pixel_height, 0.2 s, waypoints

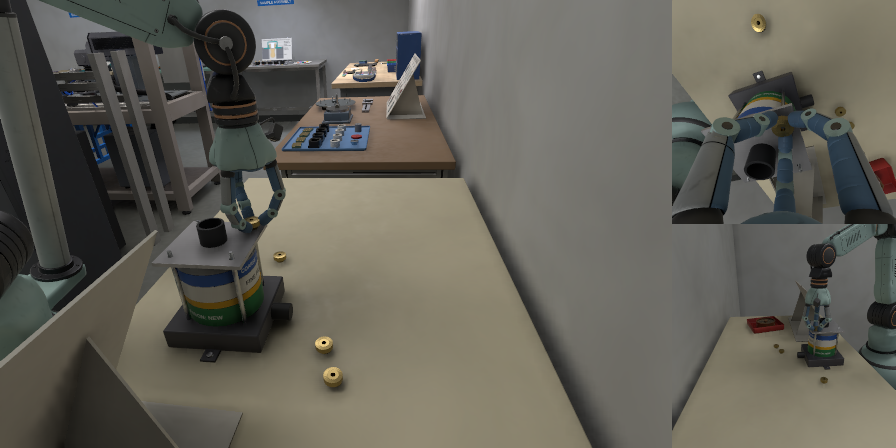R -144 266 531, 0 100 -1, 58 0 -82, 18, tips 0 -17 146, 13 6 145, -16 12 146. Base. Camera 431, -2 47 88, 100 5 0

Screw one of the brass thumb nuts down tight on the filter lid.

R250216168501485501501t500498500i501502500m498501500 B500500500
